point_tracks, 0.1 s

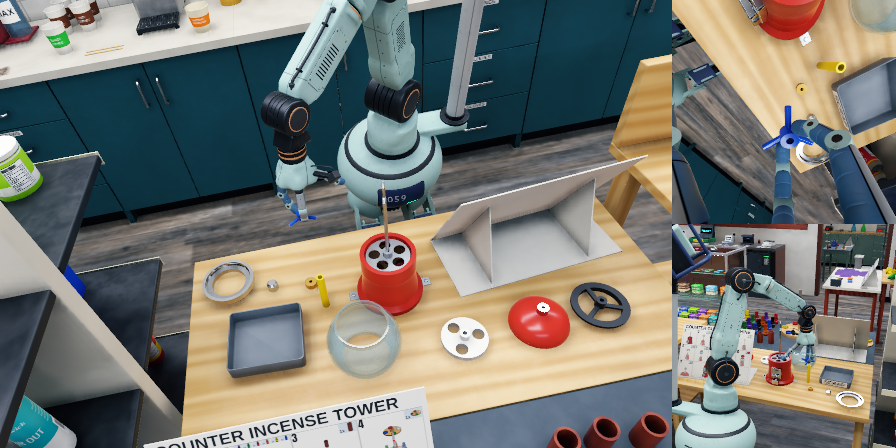R -77 -32 1084, 8 73 68, -78 47 -41, 86, tips 0 -117 123, 17 8 149, -16 7 148. Base. Camera 939, -12 -70 -70
0: (294.3, 167.1, 1.002)
1: (320.0, 198.6, 1.106)
2: (282.8, 219.8, 1.063)
3: (0.000, -0.117, 0.123)
4: (0.017, 0.008, 0.149)
5: (-0.016, 0.007, 0.148)
base: (0.000, 0.000, 0.000)

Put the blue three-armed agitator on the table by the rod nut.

0: (290.2, 181.7, 1.046)
1: (311.6, 213.0, 1.146)
2: (280.6, 230.2, 1.107)
3: (0.000, -0.118, 0.121)
4: (0.013, 0.008, 0.147)
5: (-0.012, 0.007, 0.147)
